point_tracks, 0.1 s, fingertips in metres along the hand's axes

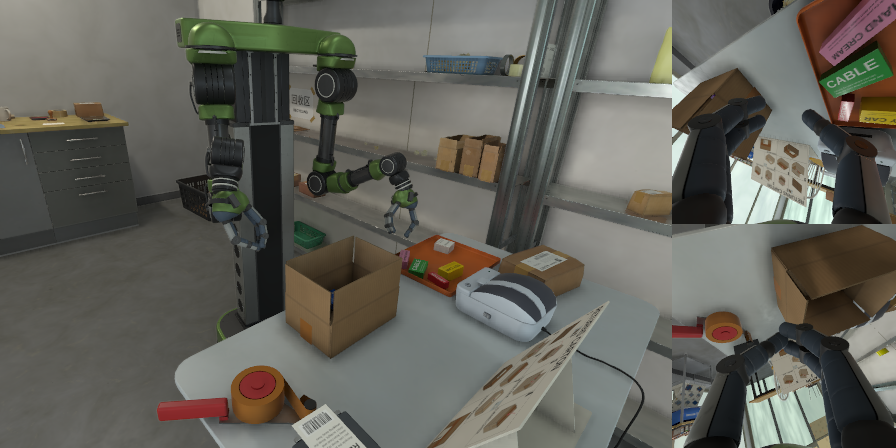R -192 50 918, 54 83 16, 68 -54 50, 0, tips 0 -4 144, 12 4 146, -12 6 146. L 218 24 1288, -21 96 -18, 93 25 28, 40, tips 0 29 146, 12 -28 147, -12 -28 146. Base. Camera 666, 4 -92 -39
0: (227.8, 202.2, 0.898)
1: (253.2, 245.7, 0.913)
2: (259.6, 241.1, 0.923)
3 thumb: (0.000, -0.004, 0.144)
4 index: (0.012, 0.004, 0.146)
5 middle: (-0.012, 0.006, 0.146)
10: (404.7, 196.8, 1.310)
11: (406.3, 232.2, 1.296)
12: (390.8, 227.8, 1.279)
13 thumb: (0.000, 0.029, 0.146)
14 index: (0.012, -0.028, 0.147)
15 middle: (-0.012, -0.028, 0.146)
base: (0.000, 0.000, 0.000)

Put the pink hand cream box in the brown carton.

0: (227.7, 202.2, 0.898)
1: (253.1, 245.8, 0.913)
2: (259.5, 241.1, 0.923)
3 thumb: (0.000, -0.003, 0.144)
4 index: (0.012, 0.002, 0.145)
10: (408.1, 200.3, 1.317)
11: (410.1, 235.3, 1.328)
12: (393.5, 232.5, 1.325)
13 thumb: (0.000, 0.029, 0.145)
14 index: (0.012, -0.028, 0.146)
15 middle: (-0.012, -0.027, 0.146)
